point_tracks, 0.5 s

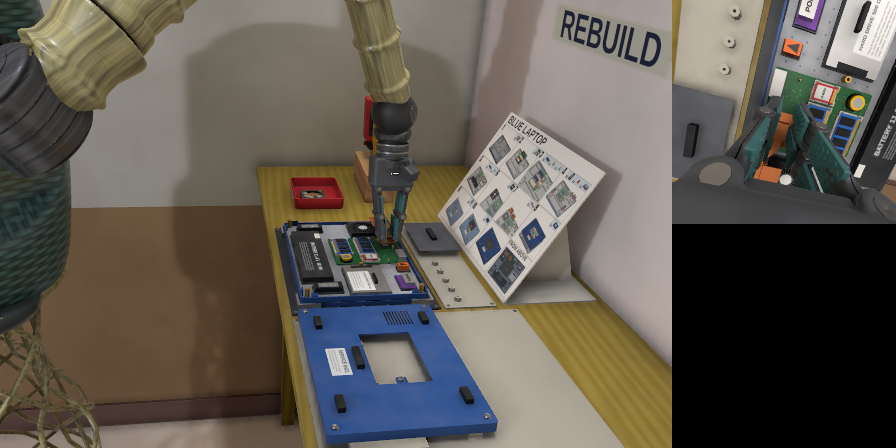R 104 12 1348, -3 97 24, -99 1 -16, 16. Camera 607, 5 -91 -40
0: (390.3, 168.9, 1.319)
1: (396.2, 228.8, 1.351)
2: (378.5, 229.0, 1.345)

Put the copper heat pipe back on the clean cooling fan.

0: (389.3, 177.1, 1.325)
1: (391.4, 236.5, 1.356)
2: (381.6, 236.7, 1.352)
